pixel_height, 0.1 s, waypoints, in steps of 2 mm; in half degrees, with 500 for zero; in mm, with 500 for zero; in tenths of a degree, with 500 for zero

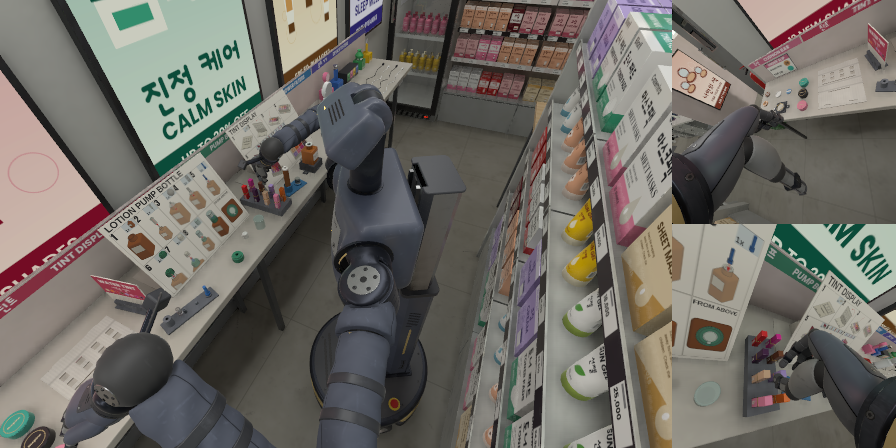R -300 751 953, -3 100 5, -61 -6 79, 3, tips 16 34 123, 16 60 124, 6 43 73, -10 40 65, -21 39 59. L -333 547 133, 0 100 0, 100 0 7, 96, tips 15 12 123, 21 -106 124, 4 -106 125, -13 -107 122, -28 -104 102. Base. Camera 1731, -2 72 69, 100 3 0

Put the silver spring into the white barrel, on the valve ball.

R254189487500502500509t500494502i499506501m500500501r500500501l501500501 L130409592500500500500 B500500500
